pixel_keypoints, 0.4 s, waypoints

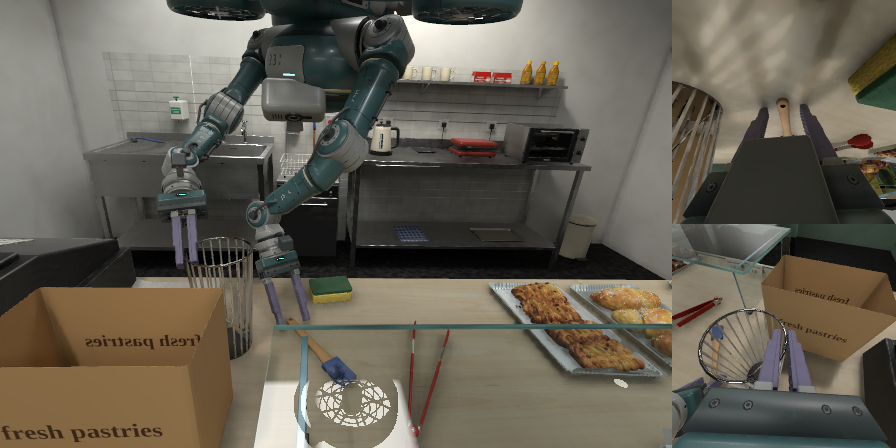R -247 59 581, 29 78 -55, -94 14 -31, 9. L -89 198 729, 28 96 -8, 80 -19 56, 46. Camera 1395, 4 -93 -37

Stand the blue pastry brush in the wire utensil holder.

R347471502359550500344553503 L441557500468633496445647505
